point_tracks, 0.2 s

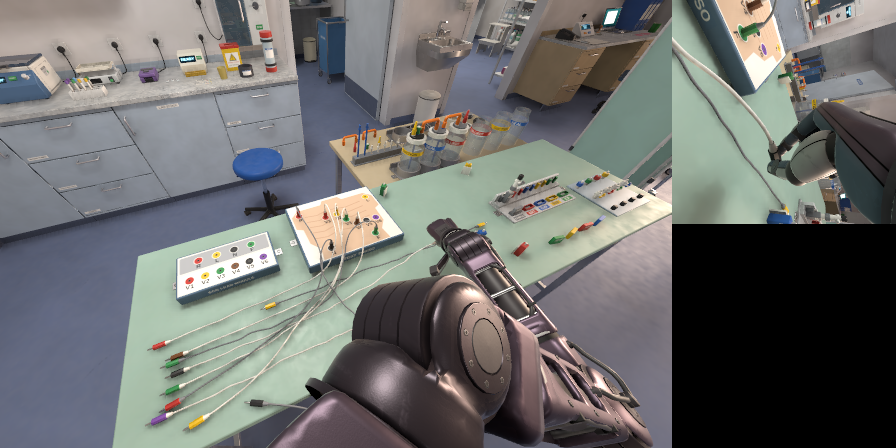R 292 47 695, 43 34 84, -40 -76 51, 1, tips 13 29 105, 13 49 106, 5 38 54, -9 36 48, -18 35 44. Base. Head -56 48. Camera 1481, 0 -67 -74
0: (435.0, 225.7, 0.594)
1: (441.1, 242.8, 0.689)
2: (436.4, 236.8, 0.700)
3: (0.013, 0.029, 0.105)
4: (0.013, 0.049, 0.106)
5: (0.005, 0.038, 0.054)
6: (-0.009, 0.036, 0.048)
7: (-0.018, 0.035, 0.044)
base: (0.000, 0.000, 0.000)
head: (-0.986, 0.830)

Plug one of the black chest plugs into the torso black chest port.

0: (438.7, 211.8, 0.583)
1: (437.0, 232.2, 0.685)
2: (433.0, 226.4, 0.694)
3: (0.014, 0.040, 0.101)
4: (0.015, 0.038, 0.103)
5: (0.005, 0.038, 0.053)
6: (-0.009, 0.036, 0.047)
